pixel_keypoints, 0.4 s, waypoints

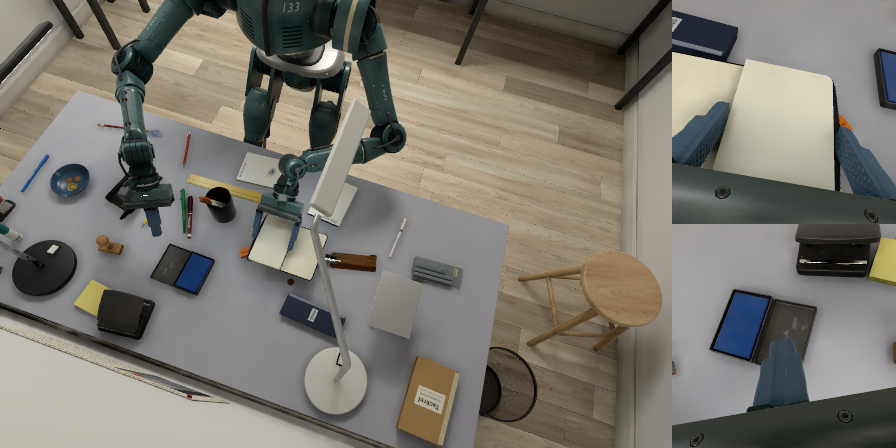R -469 19 1057, 4 92 40, -99 8 -9, 0. L -174 43 1116, -28 93 23, -94 -31 12, 95. Base. Camera 1111, 5 -42 -91

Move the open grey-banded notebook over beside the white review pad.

R311444500325509499317510499 L447460500420513499454530500 B392455501
